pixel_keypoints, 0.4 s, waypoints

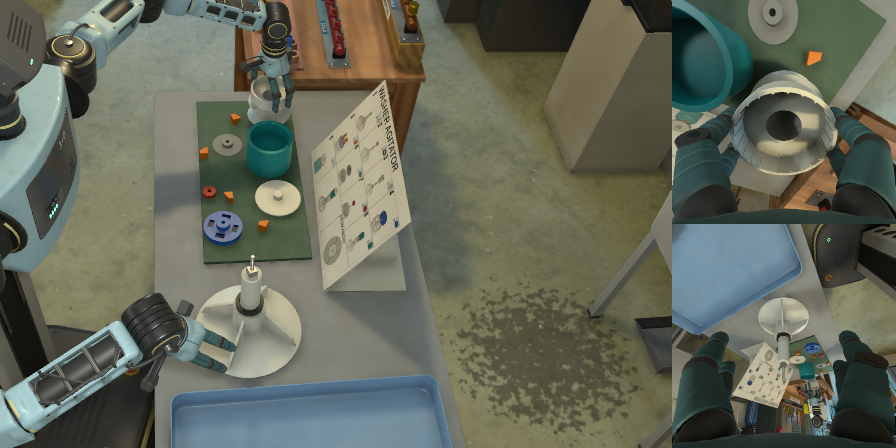R -242 194 1306, 5 25 97, -92 -36 14, 112, tips 19 -66 131, 19 66 131, -19 66 131, -19 -66 131. L -163 -332 1991, -12 60 79, -54 -71 46, 88, tips 19 52 131, 19 -52 131, -19 -52 131, -19 52 132. Base. Camera 1516, 12 -60 -79

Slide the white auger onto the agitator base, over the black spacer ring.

R335662499388697499318651499m500500500 L439182412434225418439265414t499465497i500553491m500553491r500447491 B500500500
